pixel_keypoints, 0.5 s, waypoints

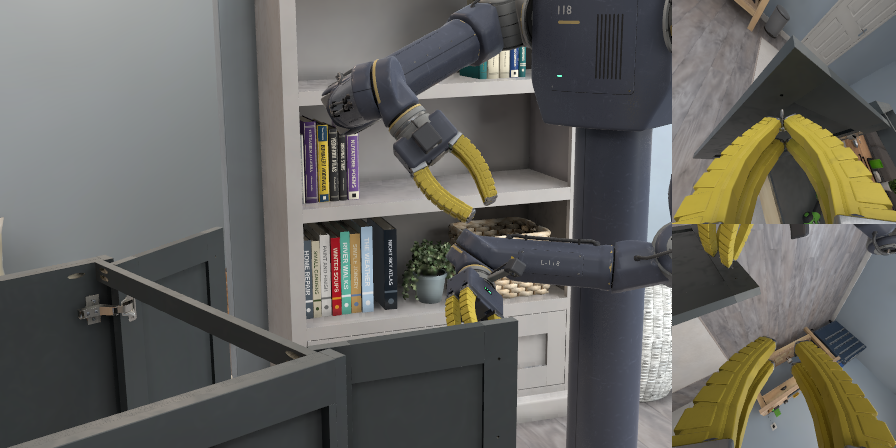R 215 -24 1475, 62 77 -16, 78 -62 4, 21. L 217 202 1558, -12 61 -78, -69 -62 -38, 1. Camera 1341, -3 -97 -23

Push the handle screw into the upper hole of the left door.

R591384500632486500651462500 L637617495636688494642696493
